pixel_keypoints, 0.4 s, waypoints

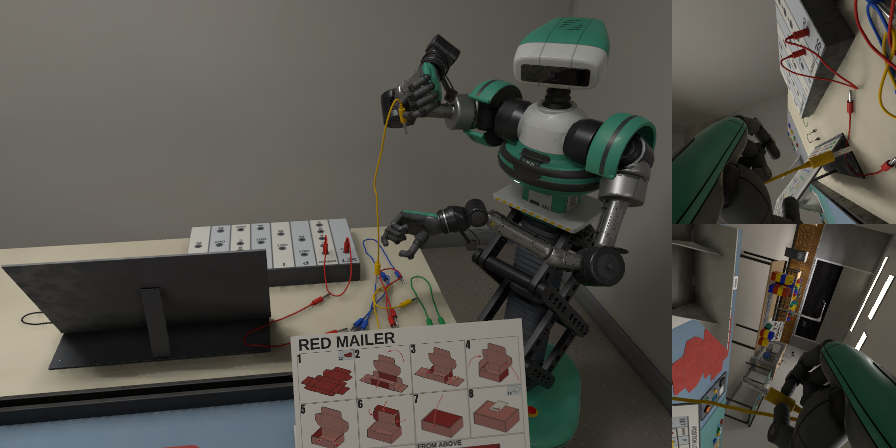R 137 -234 1254, -82 56 -12, 41 43 -81, 1, tips 18 35 107, 18 57 109, 6 45 63, -10 43 56, -22 42 51. L 131 65 1406, -74 62 -27, 58 38 -72, 27, tips 16 -18 107, 16 -76 108, 6 -44 74, -10 -40 66, -21 -39 59. Base. Camera 924, 0 -88 -48

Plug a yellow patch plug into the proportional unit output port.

R606292500561335498564337502t500518488i504482488m500500500r500500500l500500500 L583502505554553507544543504t500497500i500503500m500501500r501500500l501500500 B500500500
